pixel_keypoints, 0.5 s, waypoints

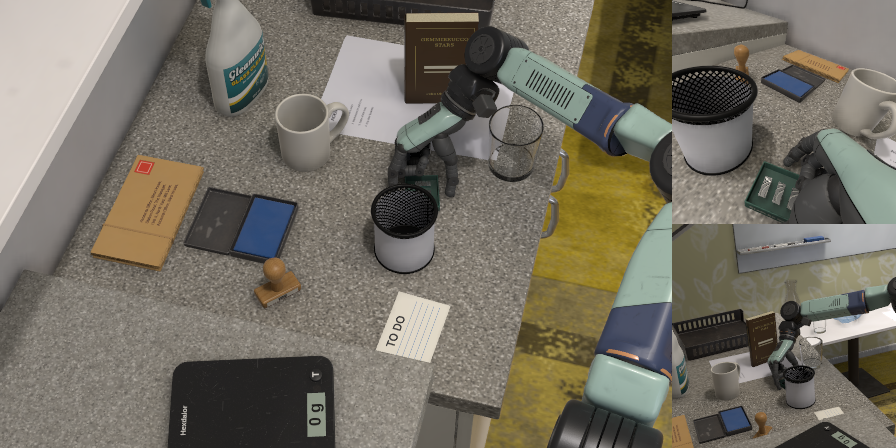R 134 -53 1735, 5 88 46, -100 4 4, 46, tips 15 5 124, 15 89 125, 6 44 74, -10 40 66, -22 39 59. Camera 2203, -5 -59 -80

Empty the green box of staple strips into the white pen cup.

R584339500604445500565447500t499505500i500494500r500500500l500500500
